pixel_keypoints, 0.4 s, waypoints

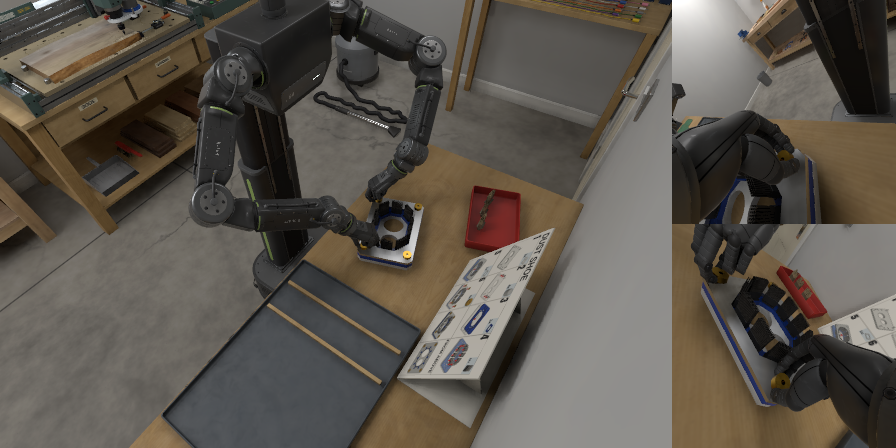R 82 58 1197, 4 63 78, 99 -14 6, 16, tips 10 24 104, 19 51 105, 5 55 105, -8 33 49, -18 34 44. L 136 -88 1314, 6 63 78, 97 -21 10, 11, tips 16 -28 103, 19 -48 104, 5 -55 104, -8 -34 49, -18 -34 44. Base. Camera 1873, -5 -63 -78

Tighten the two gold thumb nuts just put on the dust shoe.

R526489499523527502530528497t505513496i499493498m500490496r499501499l500501499 L542418499543460495537457501t494488496i499504498m500506498r500499499l500500499 B500500500
